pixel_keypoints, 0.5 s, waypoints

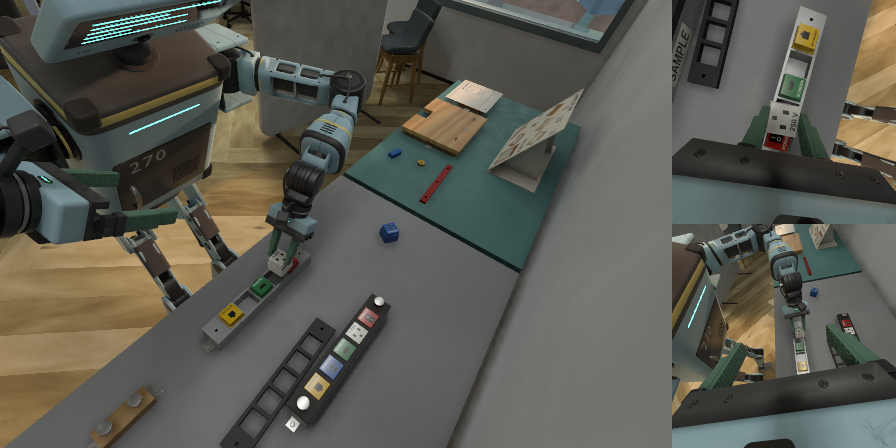R -269 -36 455, 40 -11 91, 84 44 -32, 110. L -138 79 838, -33 87 36, -84 -45 30, 38. Base. Camera 805, 10 -67 -74

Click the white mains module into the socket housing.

R192465500 L454494512432547512446562514
